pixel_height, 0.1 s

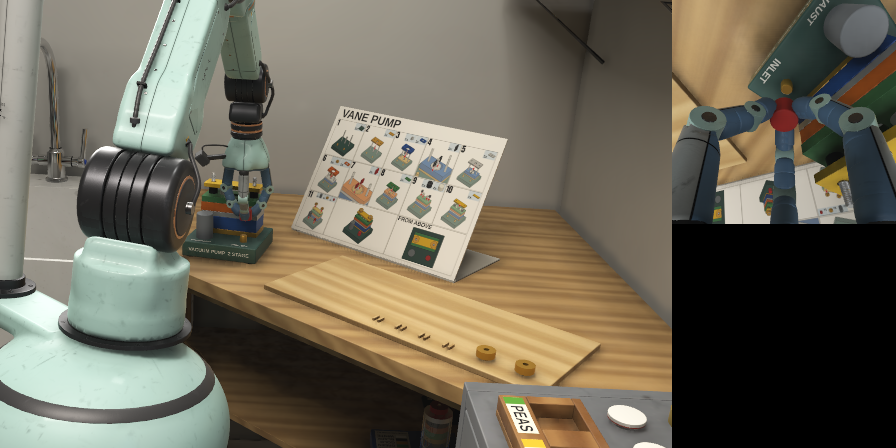R -145 459 1471, 2 100 4, 0 -4 100, 16, tips 0 -16 146, 14 8 146, -14 9 146. Base. Camera 558, 2 31 95, 100 -7 0

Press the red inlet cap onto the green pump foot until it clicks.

R244210099501500500498t500524485i472481478m529482478 B500500500
